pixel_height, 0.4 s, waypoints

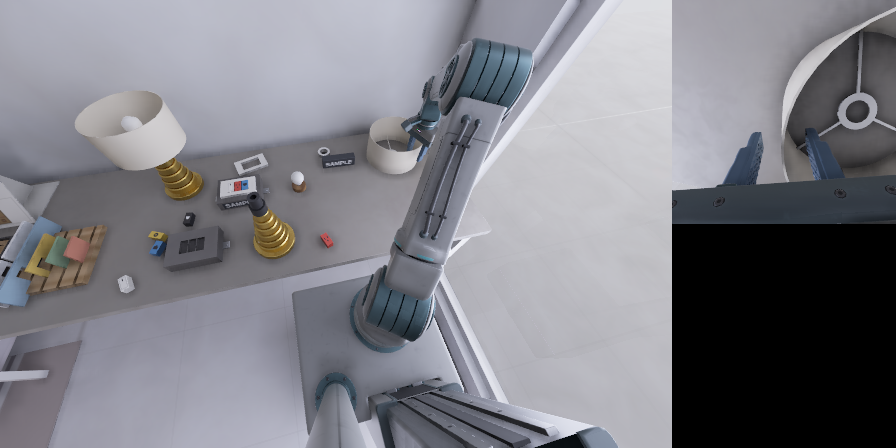R 289 570 649, 0 100 -1, -55 0 83, 43. Base. Head -12 59. Camera 656, 0 85 52, 100 0 0

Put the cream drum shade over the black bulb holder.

R414153086501501499460 B500500500 E500499
